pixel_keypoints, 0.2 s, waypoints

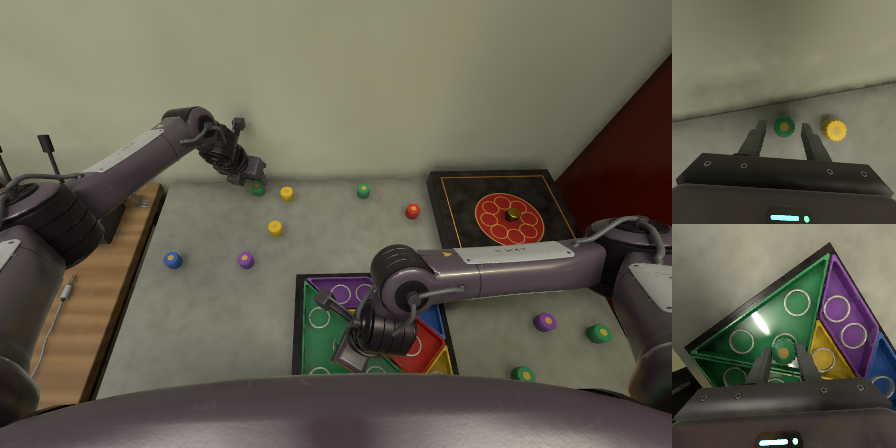R 19 228 596, -23 43 88, 47 -74 48, 35. L -225 -123 841, 9 19 98, 97 20 -13, 50. Base. Camera 1499, 0 -55 -84

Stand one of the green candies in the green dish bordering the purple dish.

R527666523502693522514659516 L401413516 B500500500
